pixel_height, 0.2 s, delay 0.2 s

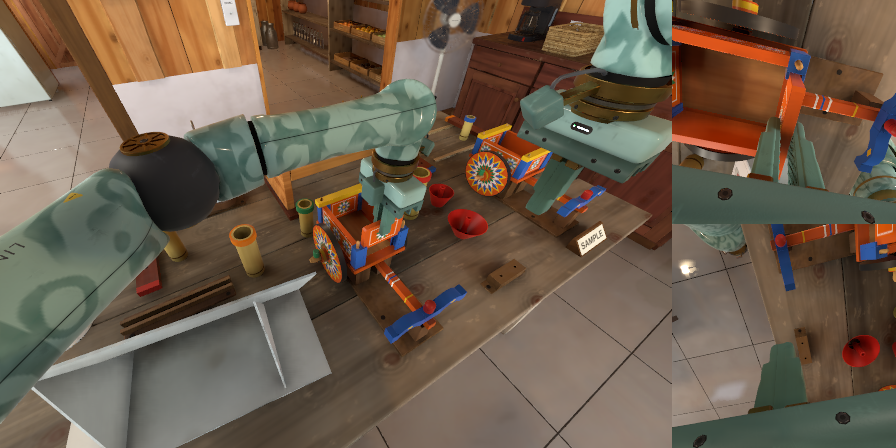R 265 229 268, 1 100 0, -49 1 87, 0. L 86 362 357, -1 100 1, 50 1 -87, 9. Base. Head 0 45. Camera 547, 0 71 71, 100 0 0

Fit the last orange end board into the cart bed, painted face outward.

R539202318 L379235156499500499491 B500500500
